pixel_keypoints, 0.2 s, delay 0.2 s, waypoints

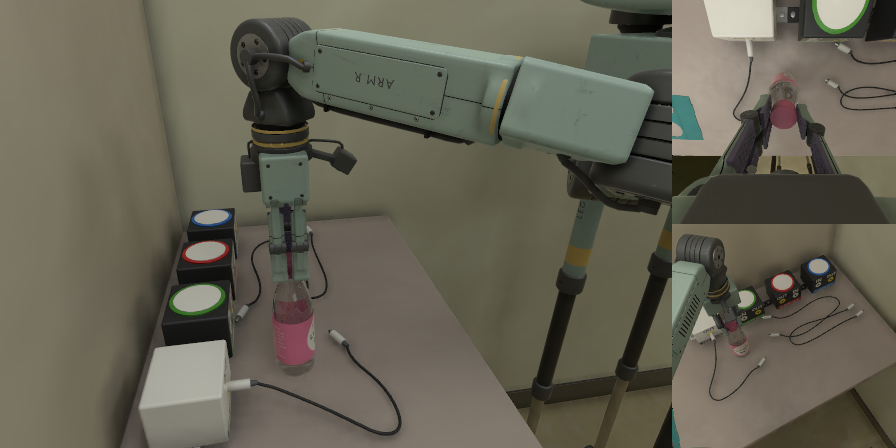R -60 45 575, 1 90 43, -17 -43 89, 31. Base. Camera 464, -1 -90 -43

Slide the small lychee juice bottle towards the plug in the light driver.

R446416500455571485450531514 B500500500
